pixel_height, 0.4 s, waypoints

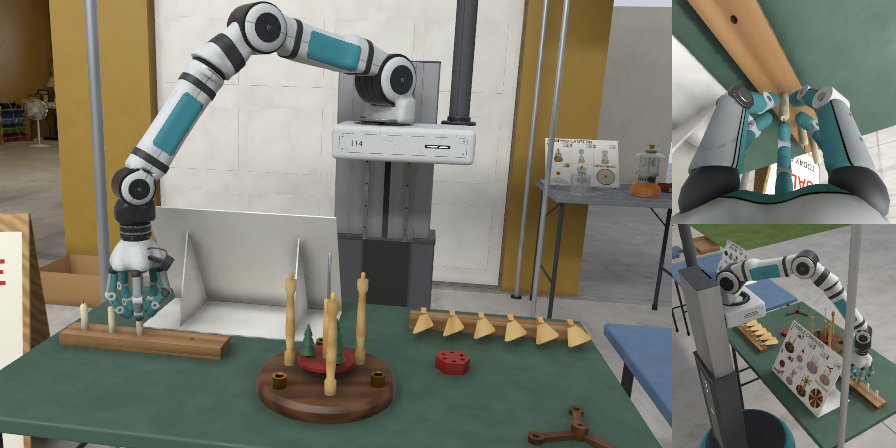R -382 450 1158, 0 100 0, -100 0 4, 31, tips 0 -23 146, 23 -8 147, 14 19 146, -14 19 147, -22 -8 146. Base. Camera 529, 1 22 98, 100 -3 0

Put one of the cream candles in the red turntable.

R139312072500500500496t500503500i497502500m498498500r502497500l503501500 B500500500
